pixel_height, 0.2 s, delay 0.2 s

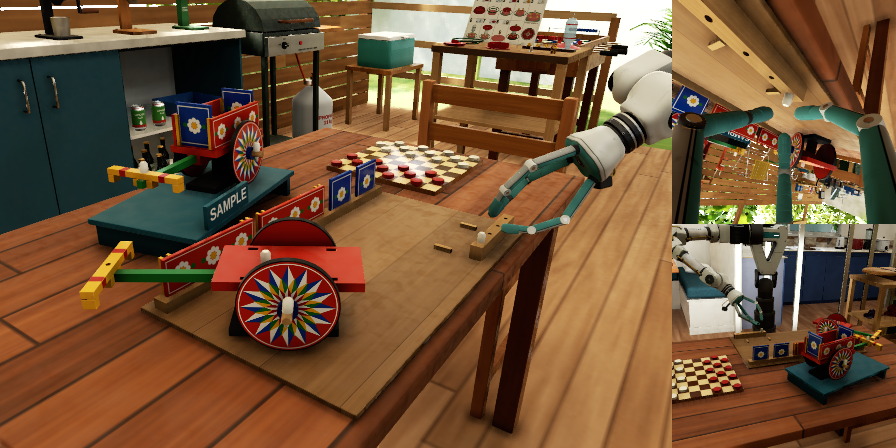R 266 332 793, -80 60 -9, 3 -12 -99, 28, tips 0 -21 199, 18 10 199, -17 10 199. Base. Camera 410, 1 41 91, 100 -2 0

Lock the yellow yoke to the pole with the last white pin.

R494208089502506439501t500500500i500500500m500500500 B500500500
